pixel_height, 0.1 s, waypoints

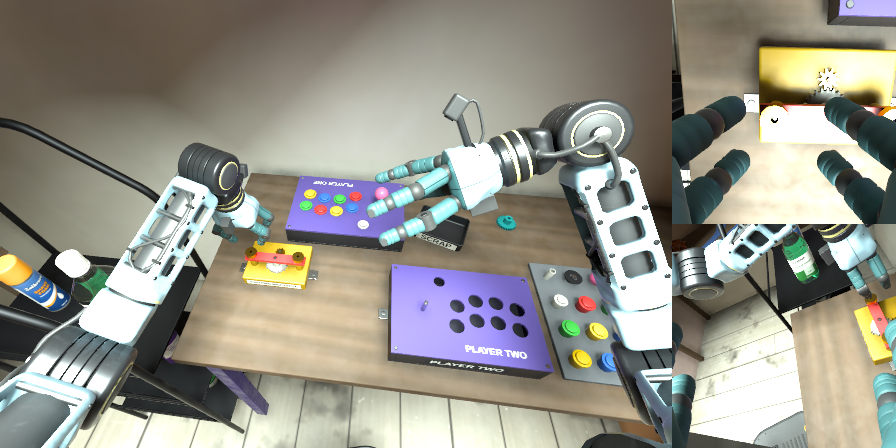R 66 301 283, -89 45 -4, 19 44 88, 112, tips 19 -66 131, 19 66 131, -19 66 131, -19 -66 131. L -187 536 420, 2 98 21, 99 0 -10, 44, tips 19 30 130, 19 -29 130, -19 -29 130, -19 29 130. Base. Head -7 50. Camera 681, 0 77 64, 100 0 0

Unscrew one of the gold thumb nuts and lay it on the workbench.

R386203380500500500500 L249234116478500502512t500506501i500494501m500494501r500506501 B499500500 E502500
